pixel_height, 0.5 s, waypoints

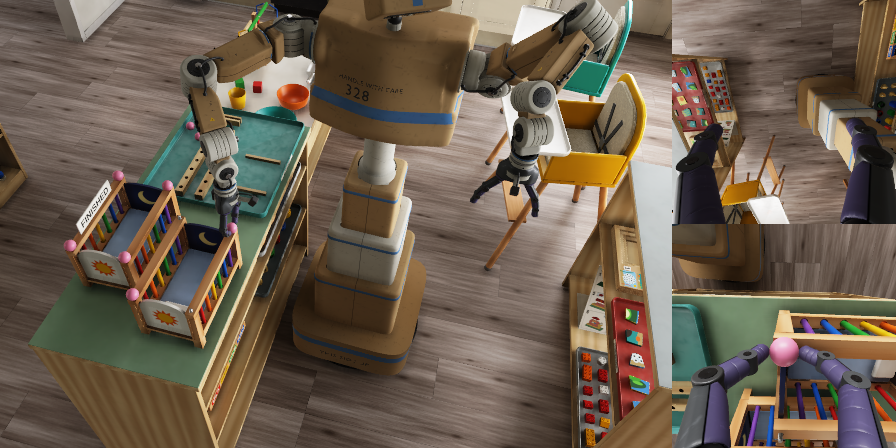R -251 1251 1057, 0 100 0, -26 0 -97, 30, tips 0 -23 146, 0 23 146. L 450 1026 953, 0 100 0, -96 0 28, 126, tips 0 75 146, 0 -74 147. Base. Camera 1439, 3 76 65, 100 -4 0

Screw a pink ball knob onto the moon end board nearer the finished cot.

R230222202500500500508t500495500i500505500 L504204413500500500500
